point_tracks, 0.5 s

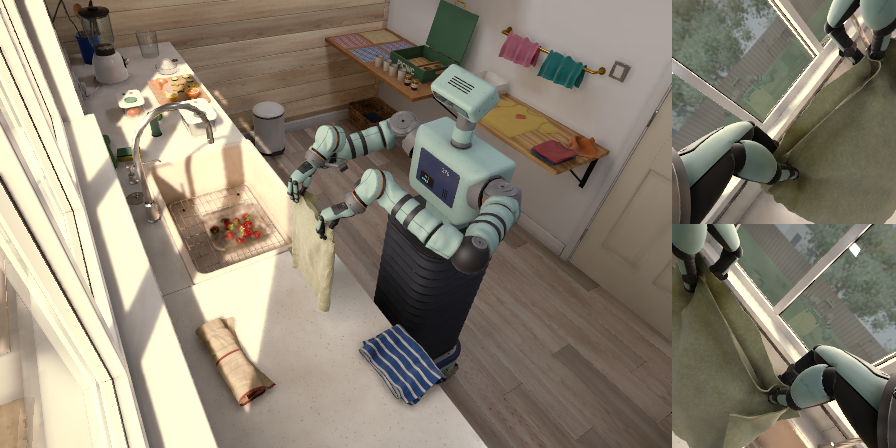R -117 -75 1319, -22 81 55, -74 23 -63, 0, tips 13 32 105, 19 41 105, 7 41 106. L -31 28 1212, -25 76 60, 91 -3 42, 0, tips 12 -33 105, 17 -42 105, 5 -40 105. Base. Camera 2063, 6 -74 -67
0: (302.7, 162.0, 1.254)
1: (298.2, 197.0, 1.326)
2: (292.9, 198.3, 1.313)
3: (0.013, 0.032, 0.105)
4: (0.019, 0.041, 0.105)
5: (0.007, 0.041, 0.106)
10: (334.5, 198.4, 1.140)
11: (327.0, 233.3, 1.216)
12: (320.3, 233.5, 1.208)
13: (0.012, -0.033, 0.105)
14: (0.017, -0.042, 0.105)
15: (0.005, -0.040, 0.105)
base: (0.000, 0.000, 0.000)

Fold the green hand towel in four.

0: (299.4, 164.1, 1.254)
1: (295.0, 199.0, 1.326)
2: (289.7, 200.4, 1.313)
3: (0.015, 0.057, 0.095)
4: (0.016, 0.027, 0.098)
5: (0.004, 0.032, 0.101)
10: (331.0, 200.5, 1.142)
11: (323.4, 235.2, 1.217)
12: (316.6, 235.5, 1.208)
13: (0.015, -0.058, 0.095)
14: (0.016, -0.027, 0.099)
15: (0.004, -0.034, 0.102)
